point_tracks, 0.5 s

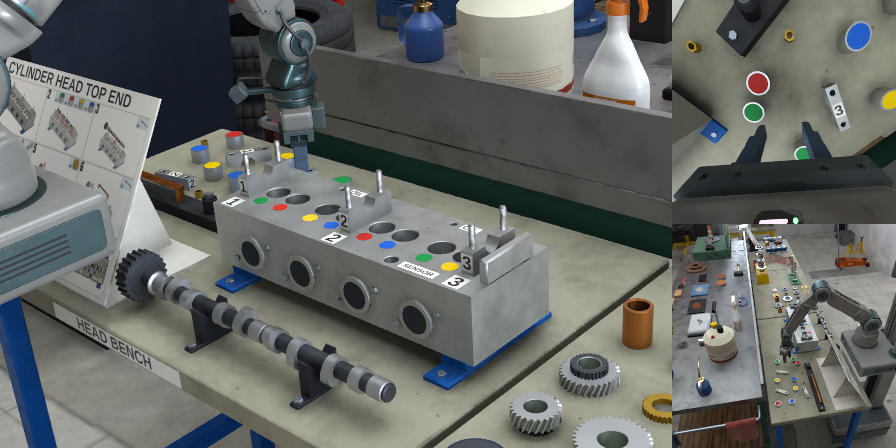R -54 -83 1712, 9 90 43, -8 -43 90, 50. Base. Camera 712, -9 -90 -43
0: (293.9, 101.8, 1.660)
1: (302.6, 180.5, 1.680)
2: (300.5, 163.8, 1.744)
base: (0.000, 0.000, 0.000)

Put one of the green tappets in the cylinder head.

0: (281.5, 109.9, 1.620)
1: (277.4, 190.2, 1.645)
2: (302.0, 173.2, 1.698)
